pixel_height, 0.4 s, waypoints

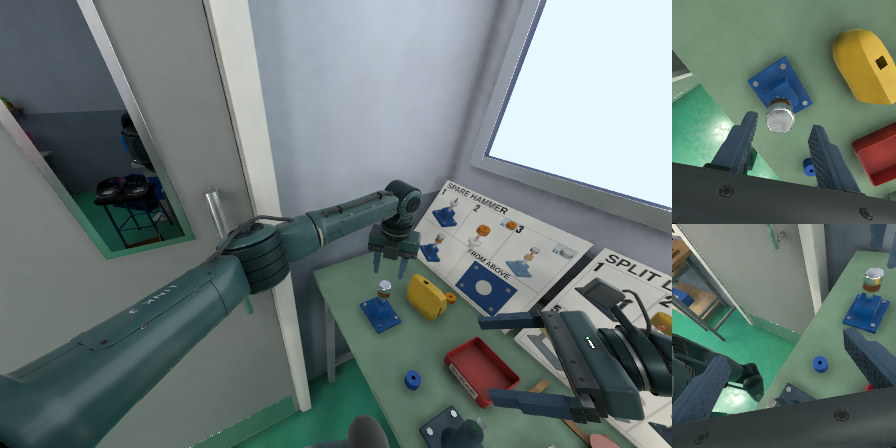R 234 347 170, -79 54 29, 40 9 91, 110. L 135 417 414, 1 100 1, 94 0 -34, 50. Base. Camera 589, 0 55 83, 100 0 0

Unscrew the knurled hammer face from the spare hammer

R492354243 L385282134500500500500 B500500500
